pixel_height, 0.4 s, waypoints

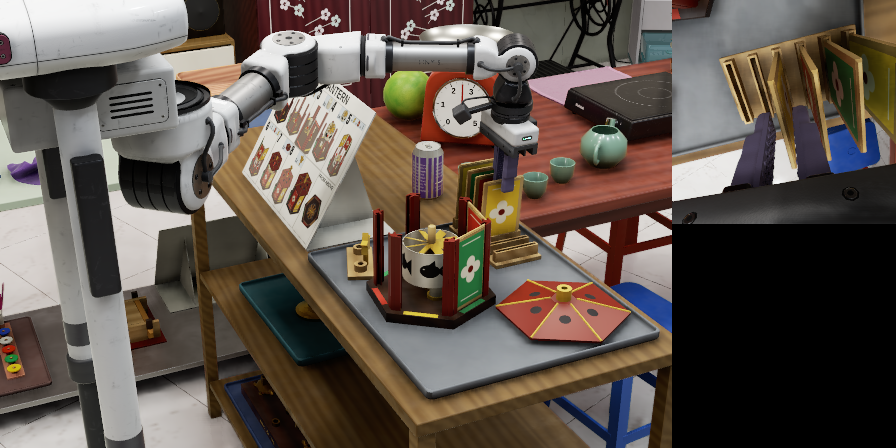R 268 756 1711, -3 100 7, -38 -8 92, 16. Base. Camera 894, -1 44 90, 100 2 0

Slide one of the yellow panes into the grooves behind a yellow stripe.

R502186127500500499484 B500500500
